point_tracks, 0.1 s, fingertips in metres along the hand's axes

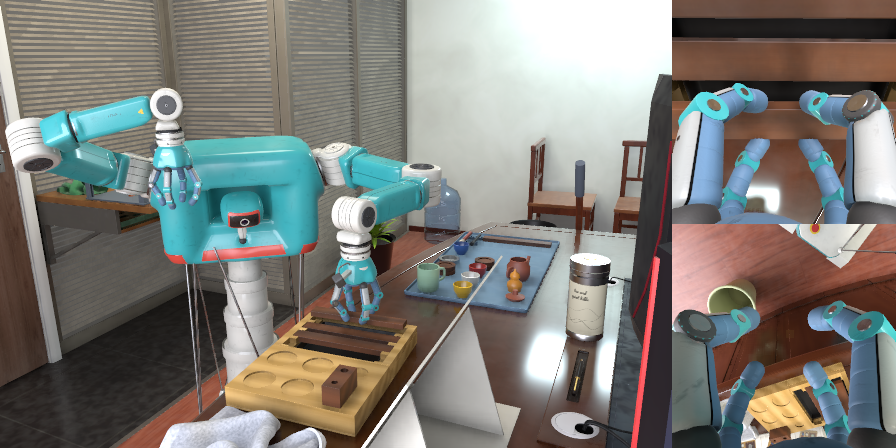R -358 -53 1313, 3 96 27, 100 -1 -8, 51, tips 0 -32 123, 32 0 123, 0 32 123, -32 0 123. L 45 187 1210, 4 96 27, -93 13 -34, 37, tips 0 24 123, 25 0 123, 0 -26 122, -26 0 122. Base. Camera 564, -3 -96 -26
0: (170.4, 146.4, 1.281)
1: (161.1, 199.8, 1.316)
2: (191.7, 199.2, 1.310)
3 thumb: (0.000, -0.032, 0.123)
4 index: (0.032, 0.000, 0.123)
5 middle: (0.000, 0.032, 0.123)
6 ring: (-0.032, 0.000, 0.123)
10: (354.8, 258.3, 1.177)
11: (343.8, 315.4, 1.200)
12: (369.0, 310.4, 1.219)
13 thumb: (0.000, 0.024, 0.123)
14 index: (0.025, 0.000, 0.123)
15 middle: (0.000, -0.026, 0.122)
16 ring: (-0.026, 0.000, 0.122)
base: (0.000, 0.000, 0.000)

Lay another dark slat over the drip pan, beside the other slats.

0: (170.5, 146.4, 1.281)
1: (161.1, 199.7, 1.316)
2: (191.8, 199.2, 1.311)
3 thumb: (0.000, -0.032, 0.124)
10: (354.7, 261.0, 1.179)
11: (346.6, 317.2, 1.205)
12: (365.1, 313.6, 1.219)
13 thumb: (0.000, 0.012, 0.118)
14 index: (0.007, -0.002, 0.116)
15 middle: (-0.002, -0.007, 0.114)
16 ring: (-0.007, -0.002, 0.114)
